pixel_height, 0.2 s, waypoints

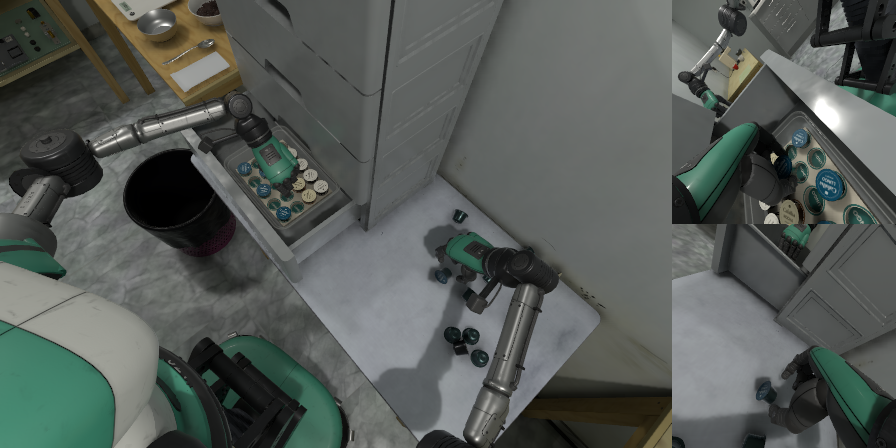R 233 787 266, 0 100 0, -60 0 80, 26, tips 15 19 124, 15 75 125, 6 44 74, -10 40 66, -22 39 60. L -148 767 465, 10 99 7, -57 0 82, 13, tips 15 -26 124, 15 -64 125, 7 -45 63, -10 -42 56, -22 -42 51. Base. Camera 850, -2 90 43, 100 3 0

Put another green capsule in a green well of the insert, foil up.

R451268060500500500501t500500500i499500500m500500500r500500500l500500500 L282187081501500501487t501490498i502509498m500500500r500500500l501500500 B500500500
